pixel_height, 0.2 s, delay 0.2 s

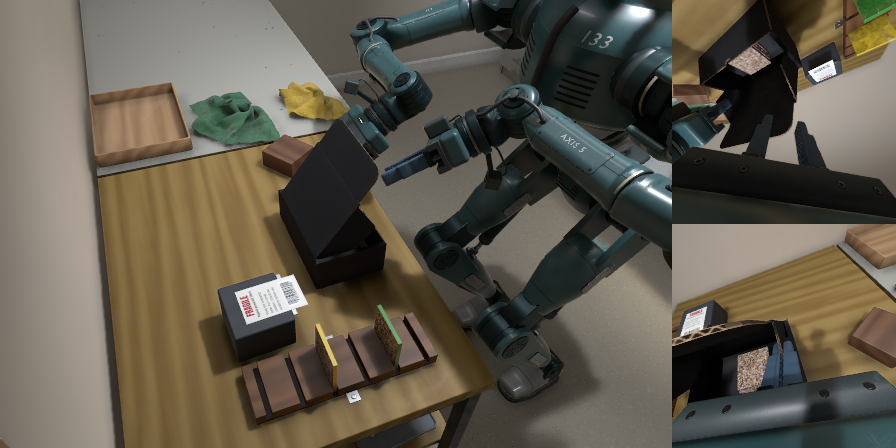R -7 608 789, -75 60 -28, -31 6 95, 2. L 102 511 645, -83 55 -2, -24 -40 -89, 32. Base. Camera 725, 2 70 72, 100 -3 0

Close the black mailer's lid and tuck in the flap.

R323164116500500500501 L390160230481528496500
